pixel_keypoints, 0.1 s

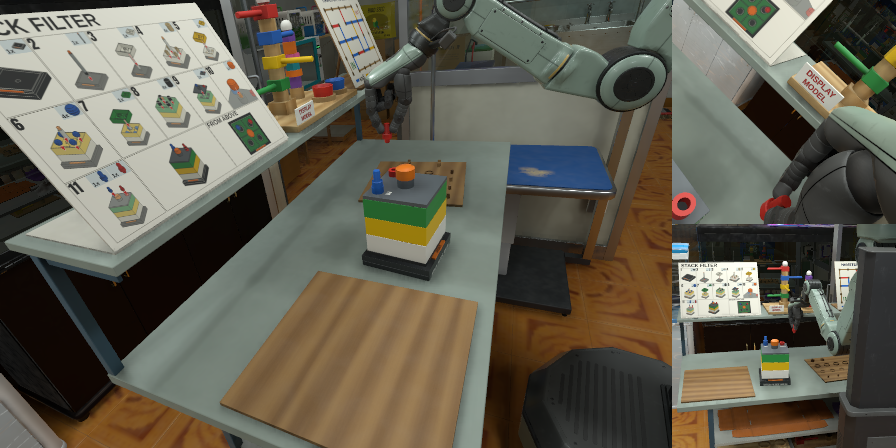R 113 -218 809, 7 85 52, -98 -5 21, 1, tips 19 42 148, 22 69 150, 8 54 76, -14 51 67. Base. Camera 494, -12 -86 -50

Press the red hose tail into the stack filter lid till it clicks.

R551247436555341441548341439t501510497i501492497m500499500r500500500 B500500500
